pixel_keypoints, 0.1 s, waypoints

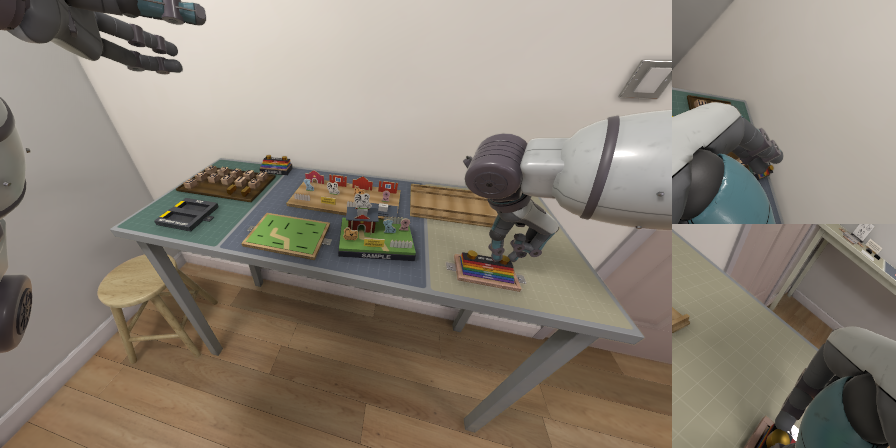R 391 70 562, 1 79 61, 100 4 -7, 5, tips 21 39 153, 24 76 155, 9 54 84. L -228 -268 353, 72 -25 65, 69 13 -71, 119, tips 21 14 152, 30 -130 154, 6 -130 154. Base. Camera 452, 0 -79 -62

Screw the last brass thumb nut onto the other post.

R694480501665544500673545500t501502500i500498500m500500500 L220181501t500500500 B500500500
